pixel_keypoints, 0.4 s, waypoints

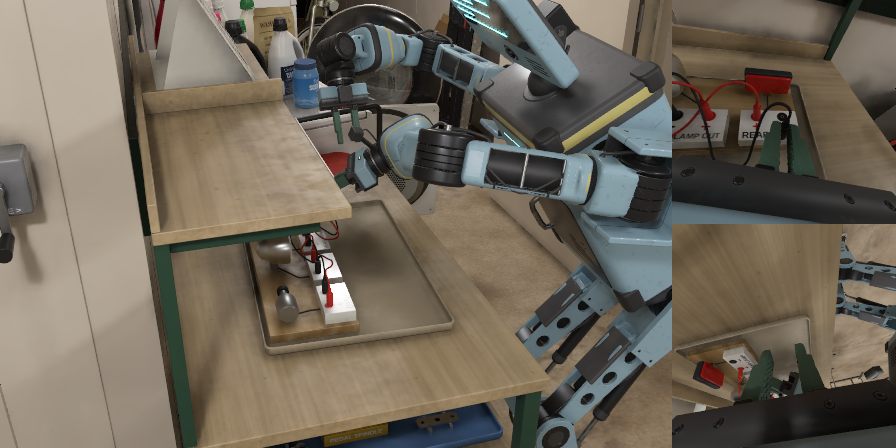R 29 -202 1822, 14 99 -2, 98 -13 15, 28. L -27 -74 1698, -85 45 28, 4 -46 89, 10. Base. Camera 814, -2 -89 -46

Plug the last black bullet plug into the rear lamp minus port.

R504295500501372500521368500 L513413502467448500466454505 B500500500
